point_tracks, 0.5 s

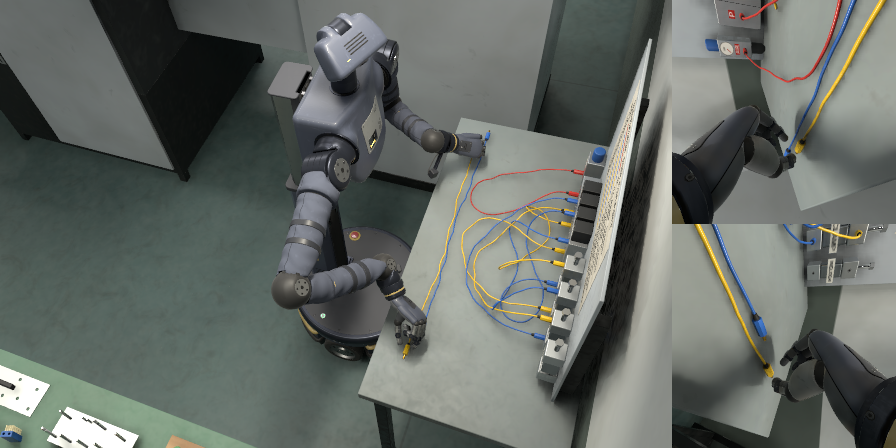R 195 324 1768, -17 96 24, 93 24 -28, 11, tips 15 28 124, 15 65 125, 6 43 74, -10 40 66, -22 39 60. L 453 -246 2125, 33 -17 93, -93 -25 29, 11, tips 15 -28 124, 15 -66 125, 6 -43 74, -10 -41 66, -21 -39 60. Base. Camera 1689, -11 -56 -82
0: (415.1, 300.8, 1.739)
1: (400.7, 339.9, 1.772)
2: (411.7, 343.1, 1.764)
3: (0.015, 0.028, 0.124)
4: (0.015, 0.065, 0.125)
5: (0.006, 0.043, 0.074)
6: (-0.010, 0.040, 0.066)
7: (-0.022, 0.039, 0.060)
10: (467.6, 150.5, 2.013)
11: (468.0, 147.1, 2.129)
12: (477.4, 149.2, 2.120)
13: (0.015, -0.028, 0.124)
14: (0.015, -0.066, 0.125)
15: (0.006, -0.043, 0.074)
16: (-0.010, -0.041, 0.066)
17: (-0.021, -0.039, 0.060)
base: (0.000, 0.000, 0.000)

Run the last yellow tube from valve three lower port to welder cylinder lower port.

0: (415.0, 304.8, 1.760)
1: (401.1, 343.5, 1.792)
2: (411.8, 346.7, 1.784)
4: (0.014, 0.065, 0.125)
5: (0.006, 0.044, 0.073)
7: (-0.021, 0.039, 0.060)
10: (467.3, 155.3, 2.033)
11: (468.0, 151.7, 2.149)
12: (477.4, 153.8, 2.140)
